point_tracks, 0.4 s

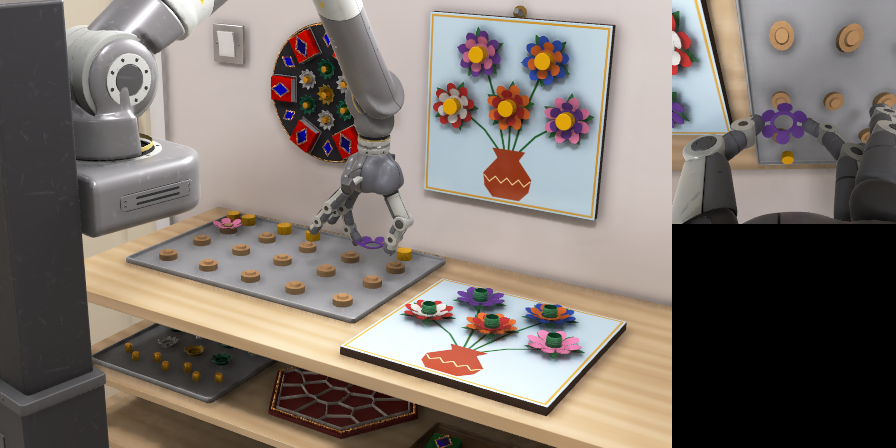R 69 27 1872, 0 92 39, -82 -22 52, 51, tips 0 -39 176, 30 114 166, 0 35 178, -30 114 165. Base. Camera 1527, 1 -95 -32
0: (372.5, 178.0, 1.825)
1: (387.4, 241.9, 1.854)
2: (355.8, 233.2, 1.891)
3: (0.000, -0.039, 0.176)
4: (0.030, 0.114, 0.166)
5: (0.000, 0.035, 0.178)
6: (-0.030, 0.114, 0.165)
base: (0.000, 0.000, 0.000)

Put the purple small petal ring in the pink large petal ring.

0: (411.5, 189.9, 1.755)
1: (422.5, 255.5, 1.786)
2: (397.5, 247.4, 1.819)
3: (0.000, -0.037, 0.175)
5: (0.000, 0.033, 0.177)
6: (-0.030, 0.114, 0.166)
